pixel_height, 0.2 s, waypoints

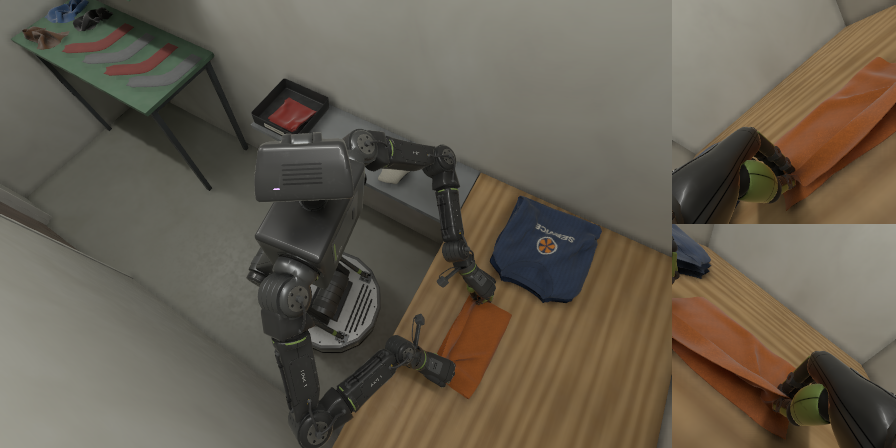R 281 1136 43, 26 96 -4, 87 -25 -41, 0, tips 16 41 125, 22 51 126, 5 47 126, -12 47 122, -28 49 109. L 426 1141 252, 17 97 -19, -73 25 64, 0, tips 16 -41 125, 22 -54 127, 4 -52 125, -13 -47 122, -27 -49 109. Base. Camera 1170, -4 90 43, 100 4 0

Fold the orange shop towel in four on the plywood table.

R441365032500500500500t504537480i497479490m499490494 L475298027500500499500t504464481i497523489m501511494
